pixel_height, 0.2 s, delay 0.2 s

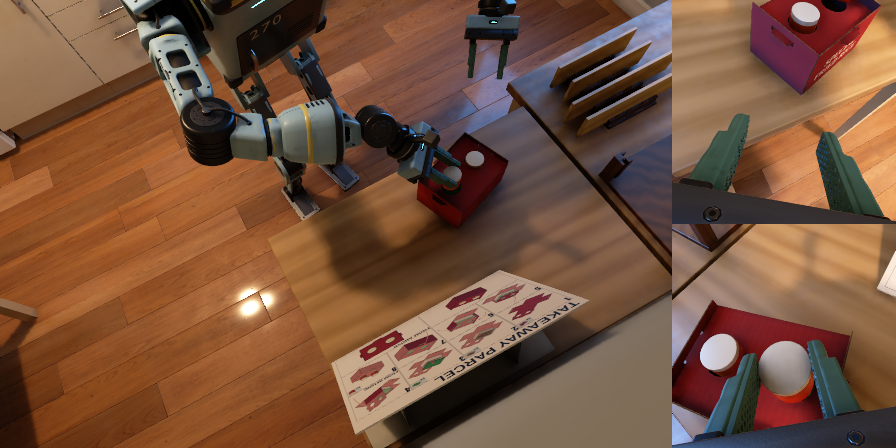R 143 902 489, 75 64 -19, -25 0 -97, 38. L 243 902 745, -12 64 -76, -99 0 16, 54. Base. Camera 1038, -10 91 39, 99 11 0

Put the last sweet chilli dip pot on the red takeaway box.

R452176121500500500494 L484072137
